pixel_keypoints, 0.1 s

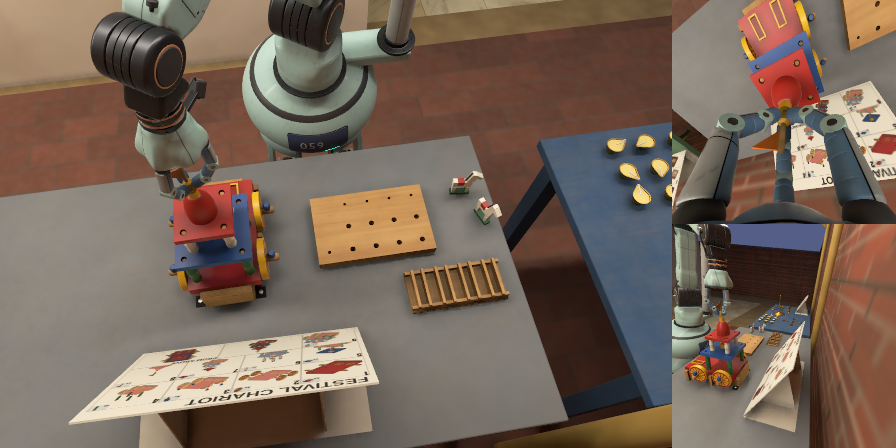R -229 -65 758, -6 48 88, 68 66 -31, 8, tips 0 -12 146, 10 6 146, -11 6 145. Base. Camera 968, -1 -46 -89

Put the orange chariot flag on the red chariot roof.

R333362500345426501358447499t500498500i502501500m498501500
